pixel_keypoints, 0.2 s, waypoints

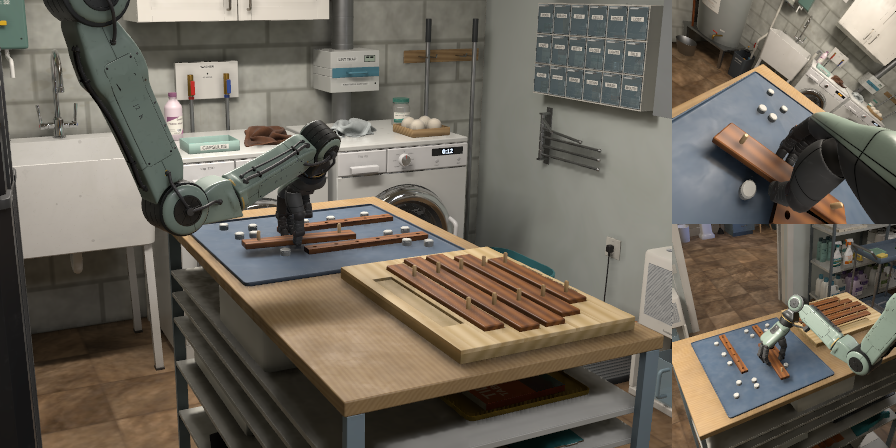R -95 24 1911, 0 96 27, -35 -25 90, 35, tips 20 29 148, 31 83 150, 8 83 150, -13 48 75. Base. Camera 568, 0 -96 -27

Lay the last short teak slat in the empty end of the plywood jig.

R467404469470489472466481467t502517496i499491498m499491497r500501495 B500500500
